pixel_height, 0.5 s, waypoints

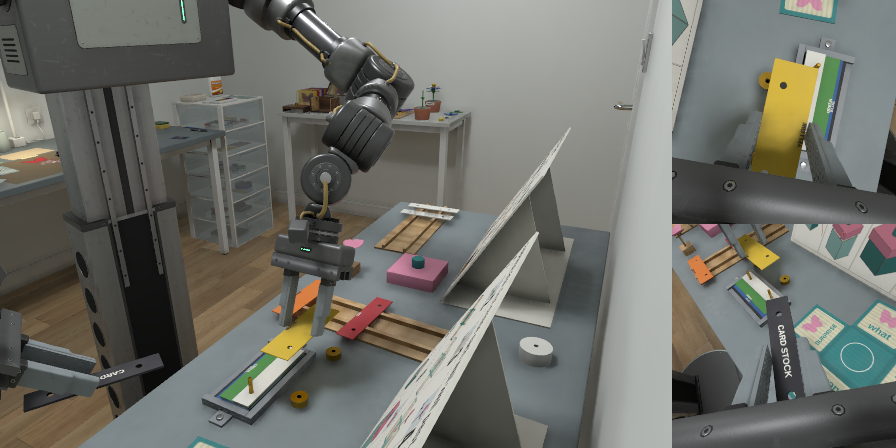R -286 344 446, 68 62 39, 50 0 -87, 27. L -62 396 622, -20 91 -35, -87 0 50, 45. Base. Camera 487, -1 37 93, 100 3 0

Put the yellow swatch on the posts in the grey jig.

R082374144500500500495 L263344066499498500494 B500500500
